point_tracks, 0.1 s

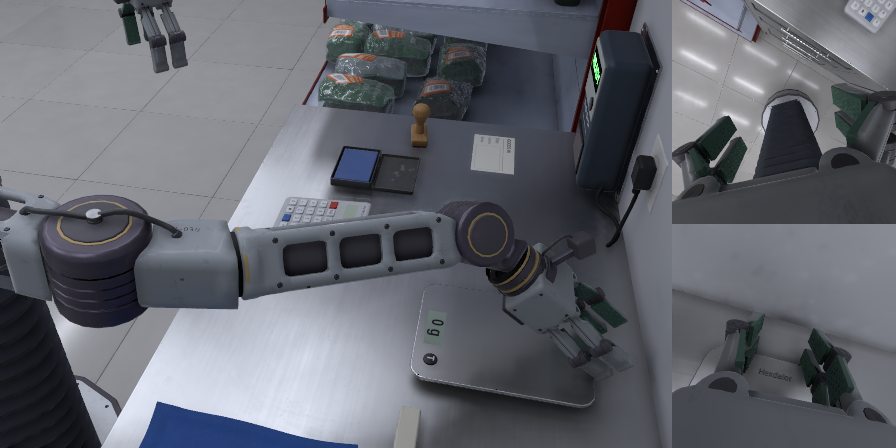R 331 145 820, 77 58 26, -21 62 -76, 60. L -283 -267 1050, 0 79 62, 54 52 -66, 112. Camera 1574, -1 -79 -62
0: (537.2, 286.0, 0.788)
1: (601.1, 317.1, 0.850)
2: (607.5, 365.8, 0.790)
10: (141.4, -23.6, 0.976)
11: (171.1, 69.0, 1.006)
12: (141.1, 39.5, 1.094)

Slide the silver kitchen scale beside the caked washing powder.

0: (532.8, 285.3, 0.789)
1: (592.6, 318.8, 0.854)
2: (598.2, 367.2, 0.794)
10: (142.1, -23.4, 0.976)
11: (171.7, 69.2, 1.006)
12: (141.6, 39.7, 1.094)
